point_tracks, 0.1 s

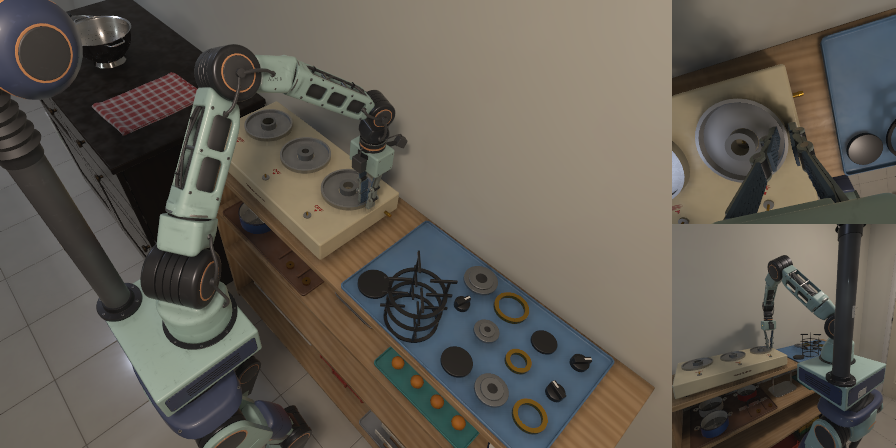R 82 -69 1217, -2 65 76, 66 58 -48, 18. Base. Camera 980, 1 -65 -76
0: (369.4, 163.6, 1.126)
1: (361.0, 193.4, 1.226)
2: (370.8, 201.3, 1.207)
base: (0.000, 0.000, 0.000)

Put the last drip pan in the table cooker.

0: (369.6, 162.1, 1.122)
1: (361.1, 192.1, 1.222)
2: (370.9, 200.0, 1.204)
